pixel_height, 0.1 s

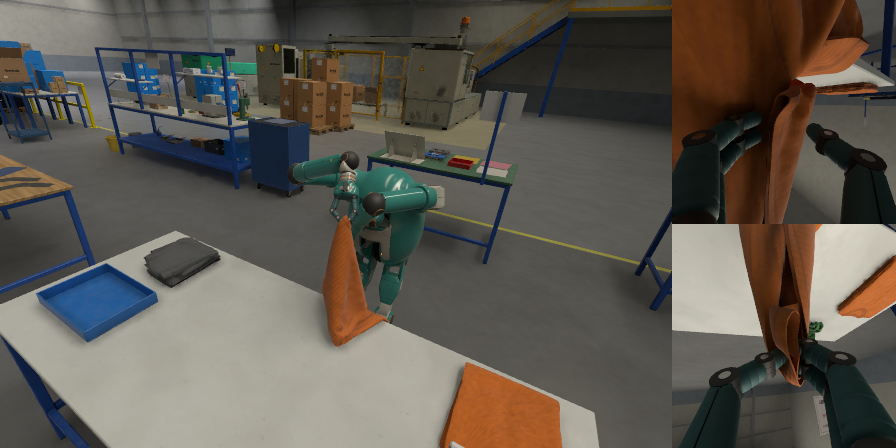R 48 491 991, -7 74 -67, 98 -6 -17, 0, tips 0 -4 141, 12 6 144, -12 6 145. L 99 807 1052, 16 25 -95, 99 -8 15, 49, tips 0 34 146, 12 -32 146, -12 -33 146. Base. Camera 909, 2 45 89, 100 -5 0

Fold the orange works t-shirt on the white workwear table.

R342221419t500520488i500483491m500481490 L350286099500500500498t500499500i500501500m500501500 B500500500
